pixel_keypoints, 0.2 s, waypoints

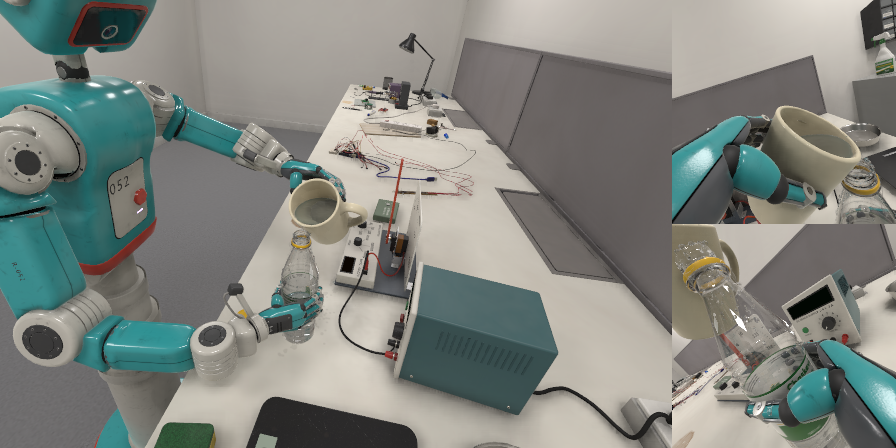R -61 109 573, 20 -48 85, 98 13 -16, 52, tips 14 0 82, 13 63 82, 3 62 83, -8 63 80, -19 69 67. L -29 -31 540, 29 93 -22, -93 33 16, 63, tips 11 8 81, 13 -71 80, 2 -70 83, -8 -69 81, -18 -69 67. Camera 493, 8 -85 -52

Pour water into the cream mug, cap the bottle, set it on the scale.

R438677501447590499480599503t501546486i500473497m500482497r500494500l500500500 L461370499460480498502457501t501462497i501522502m501520499r500510502l500500500
